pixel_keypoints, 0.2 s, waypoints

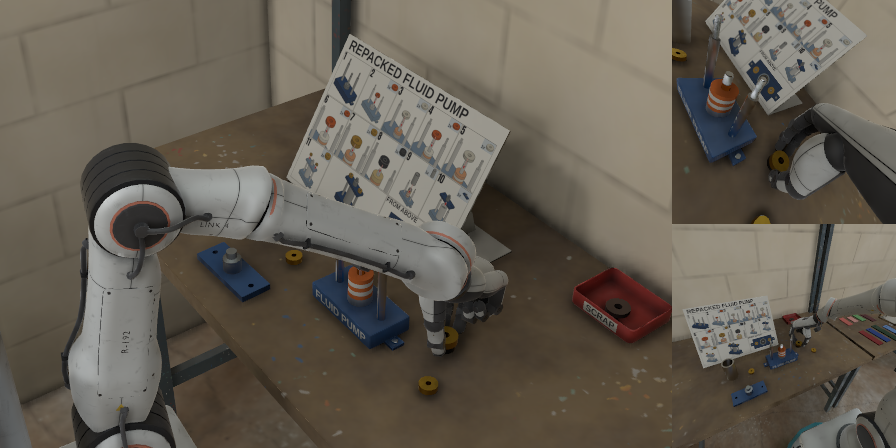R 170 167 1556, 1 78 62, 42 -57 71, 37, tips 22 36 177, 34 95 178, 9 95 178, -14 57 93, -30 55 84. Base. Camera 1104, 0 -80 -60

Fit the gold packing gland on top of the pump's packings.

R613573500603675502613644498t500504500i500495500m500495500r500500500l500500500 B500500500
